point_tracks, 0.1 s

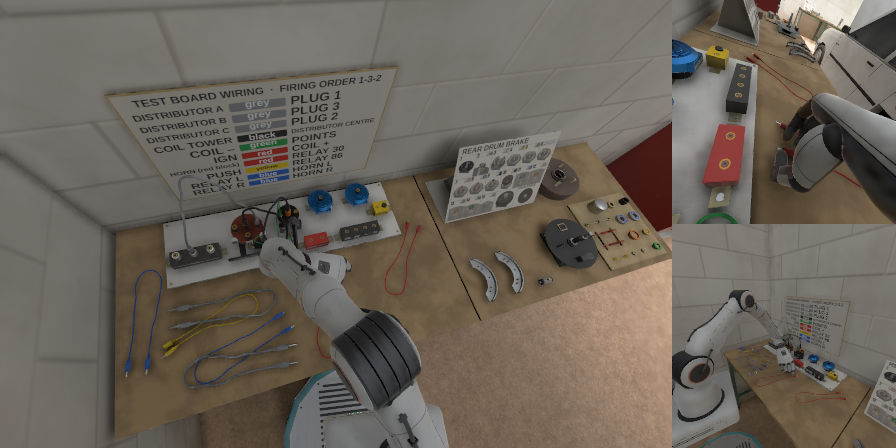R -27 146 1018, -6 23 97, 99 17 2, 10, tips 25 43 155, 25 88 156, 9 62 105, -14 57 94, -31 55 84. Base. Camera 989, 11 -43 -89
0: (328.3, 262.5, 0.901)
1: (322.6, 265.5, 1.017)
2: (331.5, 267.0, 1.018)
3: (0.025, 0.043, 0.155)
4: (0.025, 0.088, 0.156)
5: (0.009, 0.062, 0.105)
6: (-0.014, 0.057, 0.094)
7: (-0.031, 0.055, 0.084)
base: (0.000, 0.000, 0.000)

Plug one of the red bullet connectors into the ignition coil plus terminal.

0: (326.6, 269.9, 0.887)
1: (321.8, 269.9, 1.005)
2: (330.4, 271.4, 1.005)
3: (0.025, 0.044, 0.155)
5: (0.008, 0.062, 0.106)
7: (-0.030, 0.055, 0.084)
